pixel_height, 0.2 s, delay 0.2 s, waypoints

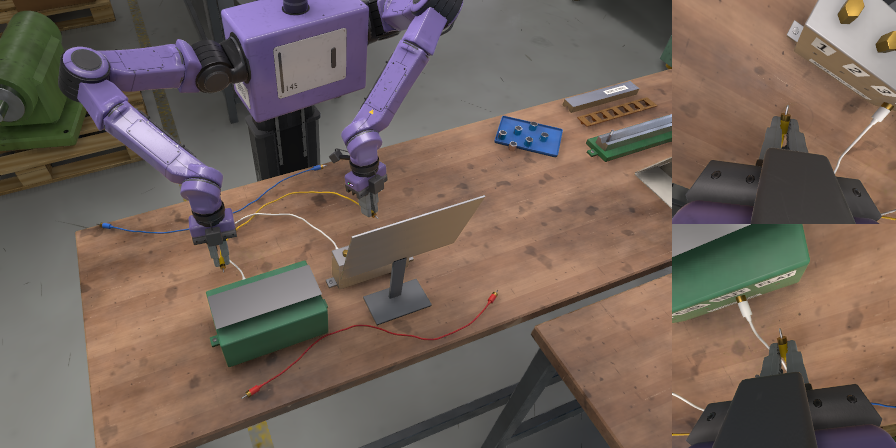R -275 992 747, 5 98 -17, -97 0 -25, 12. L 76 995 902, 12 99 -12, -75 0 -66, 12. Base. Camera 1069, -1 76 65, 100 1 0

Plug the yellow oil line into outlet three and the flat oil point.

R217274064500490500488 L349229066500539500488 B500500500
